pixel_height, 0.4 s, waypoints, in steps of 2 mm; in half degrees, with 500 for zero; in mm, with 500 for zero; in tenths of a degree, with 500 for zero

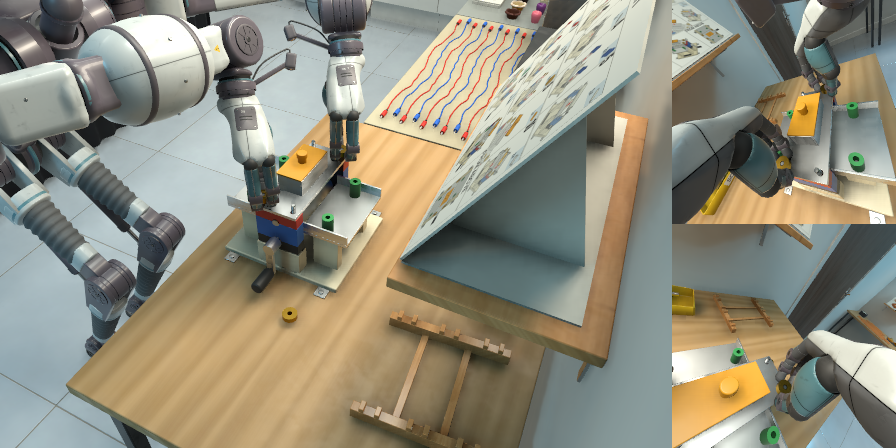R -124 634 760, 2 100 1, 18 1 -98, 18, tips 20 40 153, 34 79 154, 8 79 154. L 14 633 900, 0 100 1, -18 -1 98, 18, tips 21 -41 152, 34 -78 154, 8 -81 153. Base. Camera 1607, 1 68 73, 100 -1 0

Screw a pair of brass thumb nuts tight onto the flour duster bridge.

R260190487499468500504t500498500i500503500m500503500 L338145487500472500504t501501499i500496500m500496500 B500500500
